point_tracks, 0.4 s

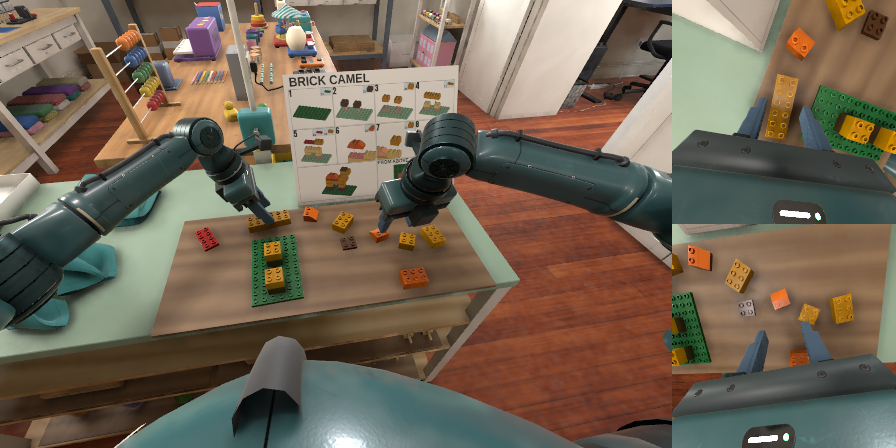R 115 -3 528, -10 44 89, 96 -21 21, 47. L -157 -30 627, 35 56 75, 32 68 -66, 47. Base. Camera 1206, 0 -69 -72
0: (419.4, 186.3, 0.421)
1: (379.7, 225.4, 0.521)
2: (412.0, 218.0, 0.535)
10: (231.0, 172.5, 0.537)
11: (267.3, 219.7, 0.605)
12: (262.7, 200.2, 0.649)
base: (0.000, 0.000, 0.000)

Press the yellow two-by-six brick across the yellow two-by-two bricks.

0: (468.0, 180.9, 0.451)
1: (421.2, 219.1, 0.550)
2: (450.2, 211.4, 0.566)
10: (231.1, 172.6, 0.538)
11: (267.3, 219.9, 0.606)
12: (262.7, 200.4, 0.650)
